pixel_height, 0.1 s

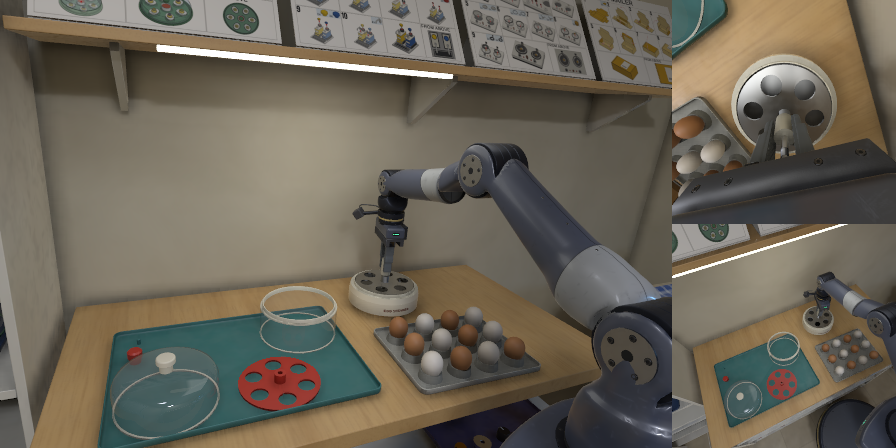R 162 431 1062, 0 100 0, -17 0 99, 24. Base. Camera 540, 2 29 96, 100 -7 0

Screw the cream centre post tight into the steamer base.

R385265108500556500477 B500500500
